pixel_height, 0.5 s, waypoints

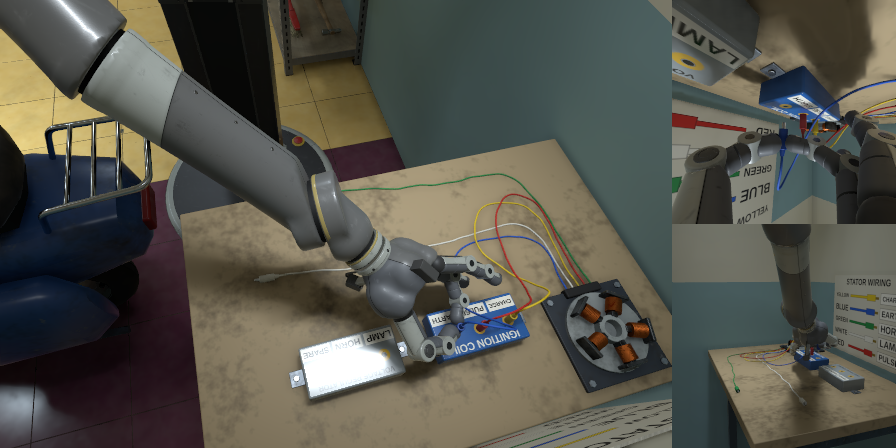R 202 591 152, 74 56 -37, 43 2 90, 4, tips 0 -15 158, 30 89 178, 0 12 161, -30 89 179. Camera 674, 4 88 48, 100 -4 0

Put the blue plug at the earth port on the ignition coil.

R454328068501500499496t500510494i500504498m500482489r500504498
